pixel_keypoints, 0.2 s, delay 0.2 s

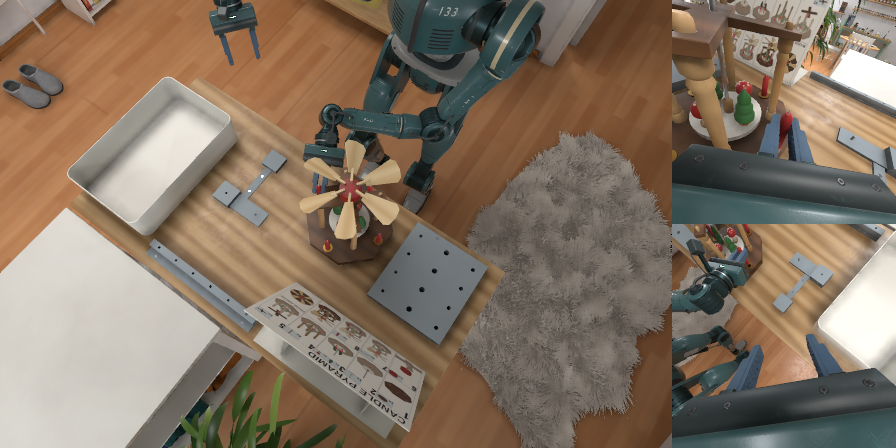R -243 -442 1211, 15 75 64, -96 27 -10, 60. L -48 -96 1283, -16 99 -1, -99 -16 5, 13. Base. Camera 2078, -1 -35 -94

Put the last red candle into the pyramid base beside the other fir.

L489386500478447500486449501 B500500500
